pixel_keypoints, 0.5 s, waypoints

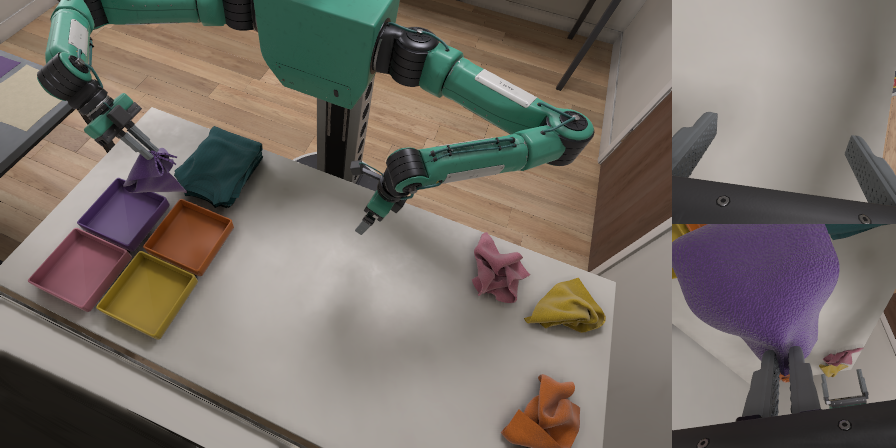R -428 -167 920, 55 62 56, 40 -79 47, 10. L 89 -30 997, -26 38 89, 49 -74 46, 110. Base. Camera 1049, 4 -50 -86

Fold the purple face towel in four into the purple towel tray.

R307341495346406500352396497 L578459491568462493545520492 B500500500
